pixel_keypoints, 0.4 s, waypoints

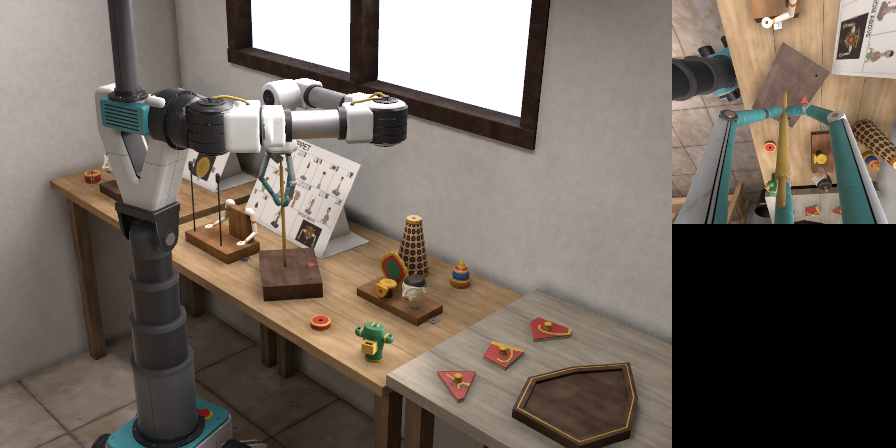R -144 -60 2211, 0 91 41, 99 -4 11, 6, tips 0 -9 200, 8 4 199, -8 4 199. Base. Camera 1104, 0 -91 -42

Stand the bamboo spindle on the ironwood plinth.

R445409502443472503450471502t500507498i492495497m507495497 B500500500
